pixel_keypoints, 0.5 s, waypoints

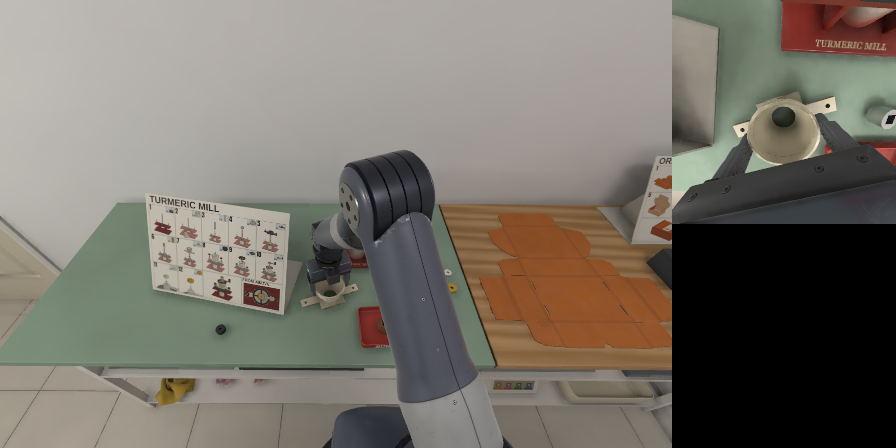R -18 180 838, 1 70 72, 94 -24 23, 88. Base. Camera 781, 0 -70 -71

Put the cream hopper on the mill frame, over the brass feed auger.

R502464374483519395519512380 B500500500
